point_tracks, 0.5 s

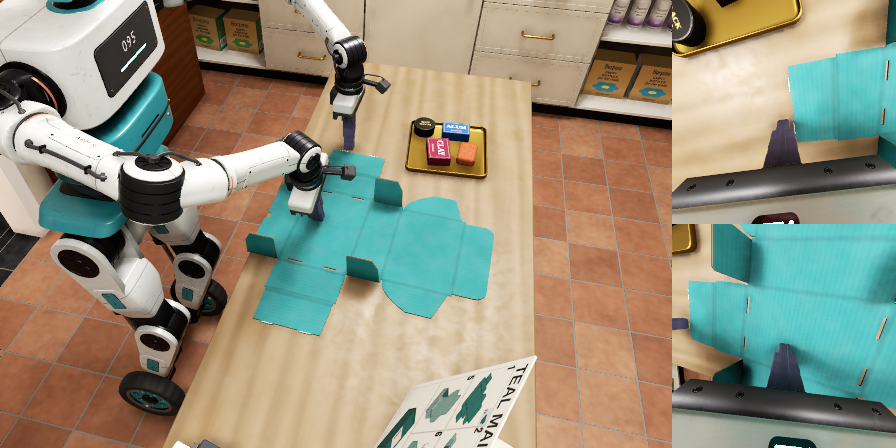R -40 -20 1210, 10 43 90, -26 88 -39, 0. L 34 -206 1387, 1 68 73, -28 70 -65, 0. Base. Camera 889, -1 -68 -73
0: (309.8, 188.0, 1.102)
1: (318.4, 210.1, 1.214)
2: (316.0, 217.9, 1.206)
10: (348.5, 104.0, 1.300)
11: (347.2, 145.6, 1.381)
12: (349.2, 140.9, 1.394)
base: (0.000, 0.000, 0.000)

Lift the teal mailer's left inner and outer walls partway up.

0: (309.9, 190.7, 1.108)
1: (318.2, 212.7, 1.220)
2: (315.7, 220.4, 1.212)
10: (347.6, 106.5, 1.294)
11: (346.0, 148.1, 1.375)
12: (348.1, 143.4, 1.388)
